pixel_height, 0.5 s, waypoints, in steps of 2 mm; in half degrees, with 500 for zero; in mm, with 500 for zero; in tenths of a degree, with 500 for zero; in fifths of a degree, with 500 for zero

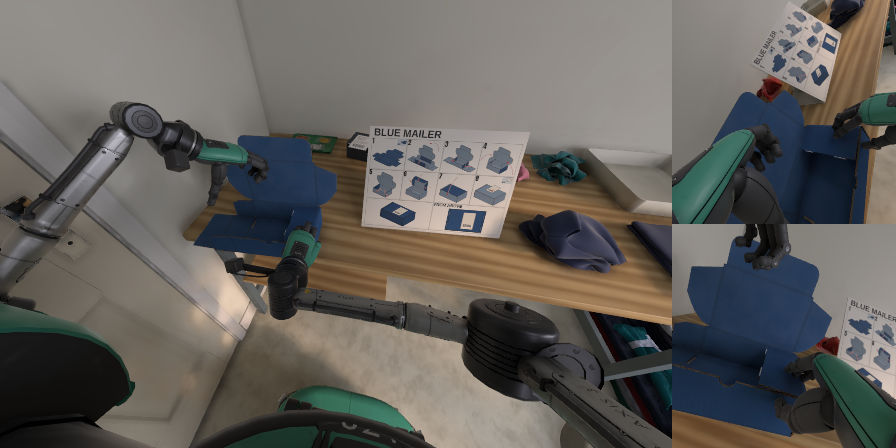R -118 482 354, -21 85 47, 32 -40 86, 45, tips 16 47 121, 21 106 124, 5 108 125, -11 108 121, -21 38 54. L -224 333 421, -2 100 8, -79 3 -61, 96, tips 17 31 114, 23 -81 105, 5 -84 111, -13 -79 106, -31 -69 91. Base. Head 12 42. Camera 1329, -1 74 67, 100 2 0

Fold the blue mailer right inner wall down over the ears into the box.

R294250419496499502485t500500499i500500500m495488502r496494503l500500500 L246188497500502499499t500500500i500500501m500500500r500500500l500500501 B500500500
